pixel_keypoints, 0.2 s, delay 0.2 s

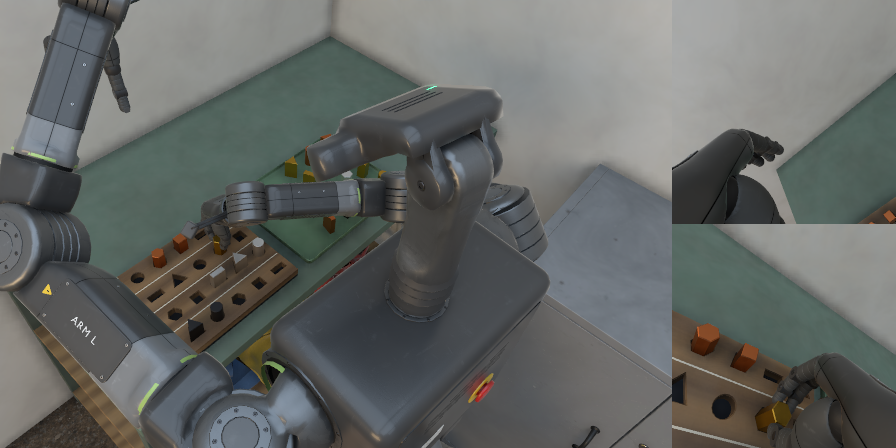R -239 32 1190, -7 66 75, -57 -64 51, 16, tips 15 32 124, 24 64 125, 6 62 125, -10 43 56, -22 42 51. L -348 -207 863, -7 65 75, 69 58 -44, 96, tips 15 12 123, 21 -106 124, 4 -106 125, -13 -107 122, -28 -104 102. Base. Camera 992, 7 -65 -75

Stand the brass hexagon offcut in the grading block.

R379464502387528505382518499t501515495i499491497m500494498r500500500l500500500 L247181500 B500500500
